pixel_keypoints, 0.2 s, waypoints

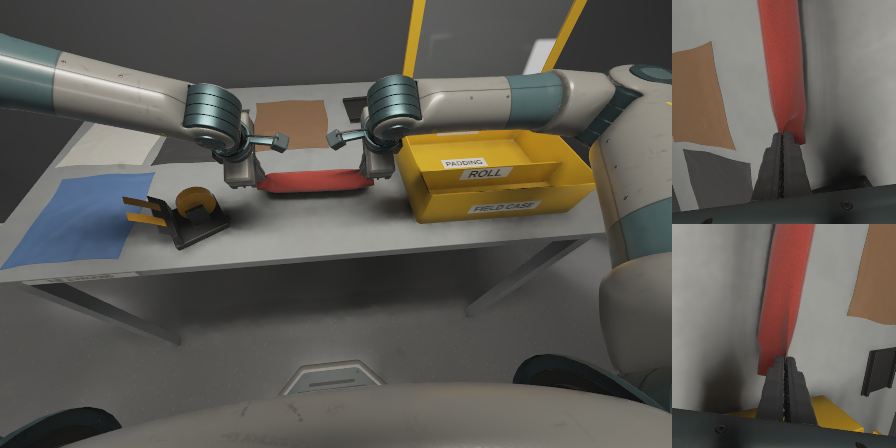R 71 -135 636, -5 13 99, -8 -99 12, 3. L -185 -117 624, -4 13 99, 8 99 -12, 2. Base. Head -6 54. Camera 1379, 0 -58 -82

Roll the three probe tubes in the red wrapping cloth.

R537385499528420500527412498 L407396499423430500422421499 B501501500 E499499
